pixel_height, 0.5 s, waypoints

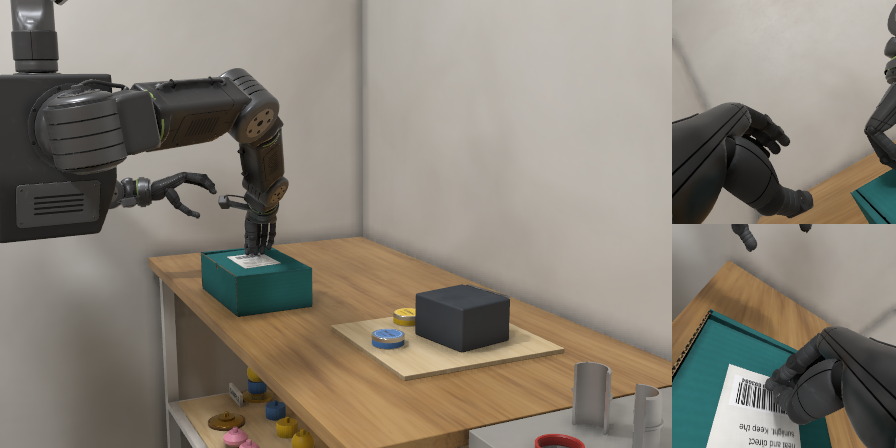R -181 374 1711, -12 98 13, -10 -14 98, 0, tips 12 39 99, 21 41 105, 3 37 102, -10 41 101, -24 44 92. L -291 283 1796, 80 59 9, -55 79 -26, 50, tips 12 -8 104, 17 -70 106, 3 -70 106, -10 -71 102, -23 -73 92. Base. Camera 464, 0 18 98, 100 1 0

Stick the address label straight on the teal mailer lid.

R254235127500500501538t495470503i502524502m499527504r500521501l499522501 L203201181500500500501t500500500i500500500m500500500r500500500l500500500 B500500500
